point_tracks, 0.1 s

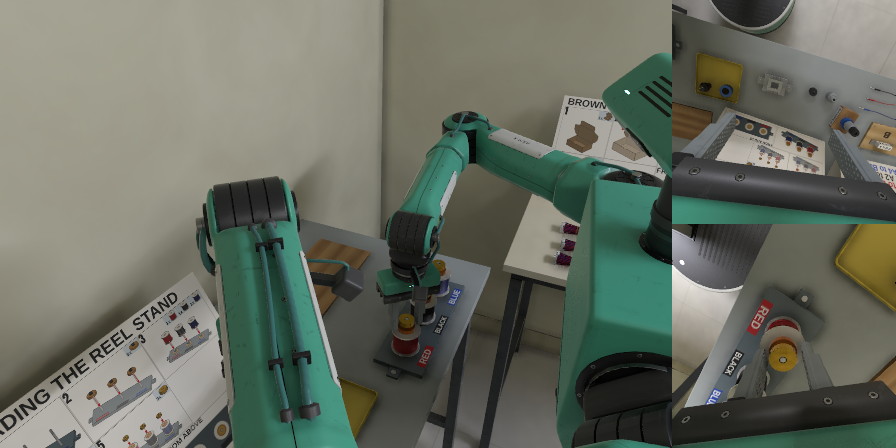R 138 189 1063, 3 84 55, -97 17 -20, 40. L -70 168 614, 4 83 55, -37 52 -77, 110. Base. Camera 1644, -3 -83 -55
0: (407.8, 271.1, 0.997)
1: (419.4, 315.9, 1.069)
2: (390.9, 322.1, 1.056)
10: (261.5, 289.8, 0.548)
11: (244.6, 415.9, 0.564)
12: (297.4, 331.8, 0.664)
base: (0.000, 0.000, 0.000)

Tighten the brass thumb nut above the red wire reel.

0: (408.3, 271.0, 0.996)
1: (414.8, 311.2, 1.080)
2: (395.6, 326.7, 1.045)
10: (261.7, 289.7, 0.548)
11: (244.7, 415.8, 0.564)
12: (297.6, 331.7, 0.664)
